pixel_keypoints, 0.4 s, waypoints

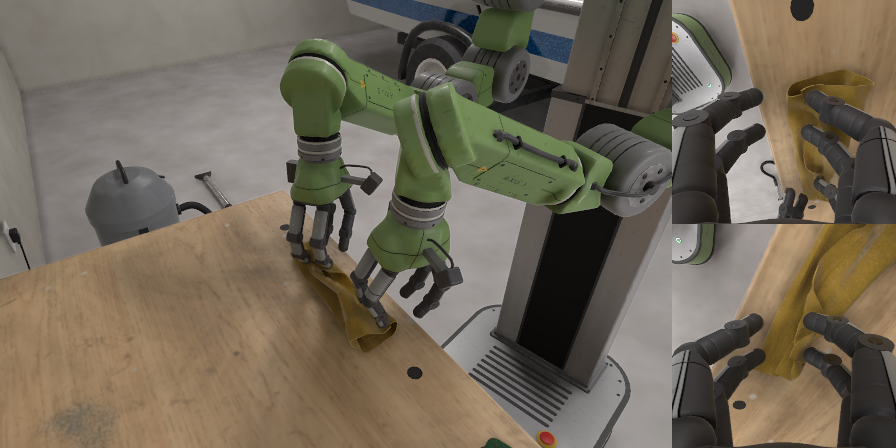R -17 38 723, 3 88 48, -46 44 -77, 34, tips 18 -25 146, 18 25 146, -18 26 147, -18 -26 147. L 78 104 626, -8 78 62, -93 17 -33, 37, tips 18 26 146, 18 -26 146, -18 -25 147, -18 25 147. Camera 1364, -3 -82 -58

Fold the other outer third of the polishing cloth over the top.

R490412515502508516484535512t500500500i500500500m500500500r500500500 L581504498546616500581603497t500499500i500501500m500500500r500500500
